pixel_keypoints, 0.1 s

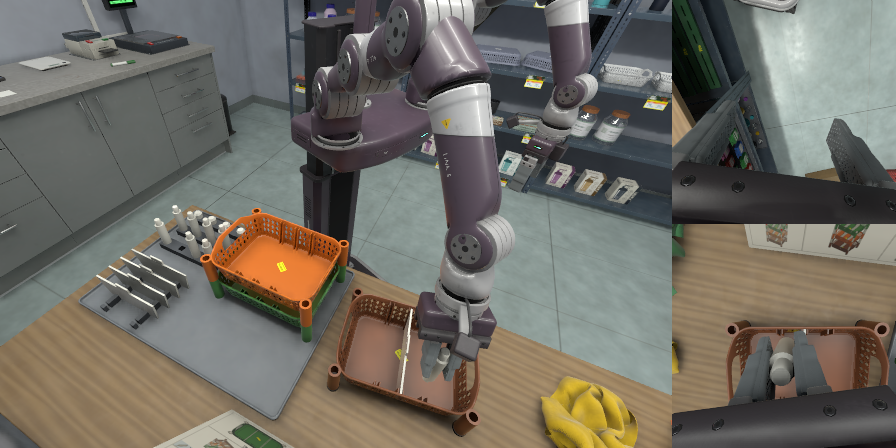R 158 223 467, -9 90 43, -99 -13 6, 22. L 499 -120 792, -5 73 68, 74 -43 51, 94. Base. Camera 680, 5 -73 -68

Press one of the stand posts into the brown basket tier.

R654650504642738504629738497 L710369500695420500677443500 B500500500
